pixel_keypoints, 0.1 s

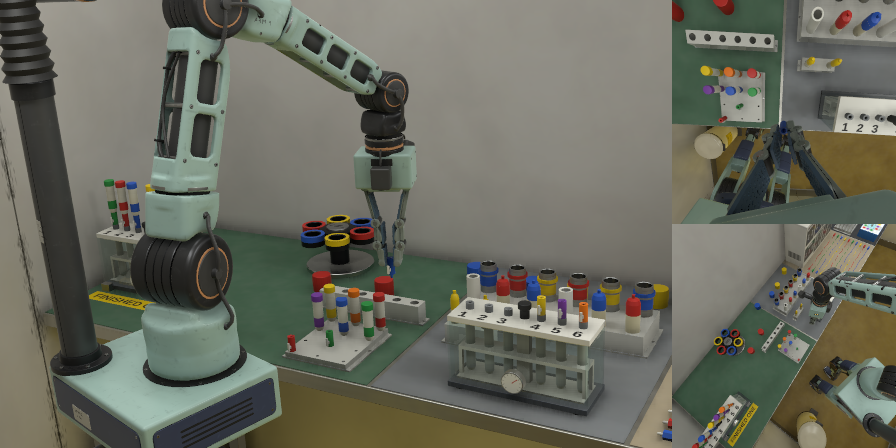R 93 50 1579, 7 94 32, 97 1 -24, 11. Base. Camera 1640, -7 -94 -32

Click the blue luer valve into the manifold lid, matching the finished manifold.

R576433481573536481585535482 B500500500
